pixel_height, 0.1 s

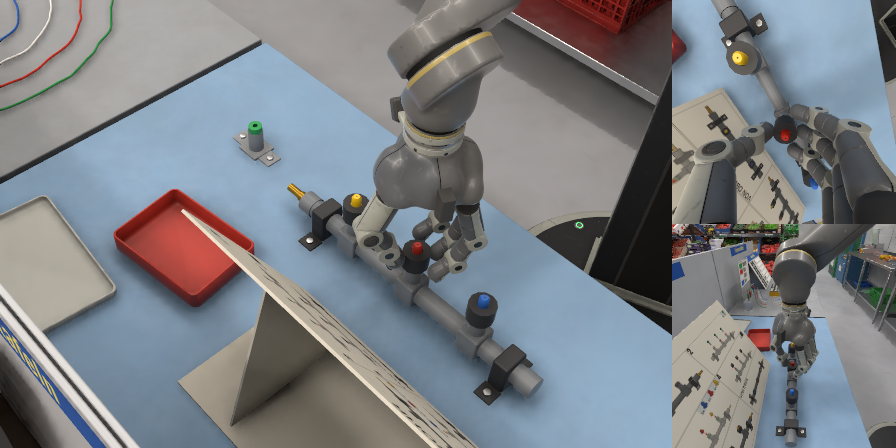R 112 764 623, 0 100 0, 97 0 23, 29, tips 0 -25 175, 30 16 176, 0 27 179, -30 16 176. Camera 865, 2 76 65, 100 -3 0

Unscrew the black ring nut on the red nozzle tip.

R416248100500532500506t500497500i500505500m500504500r500505500
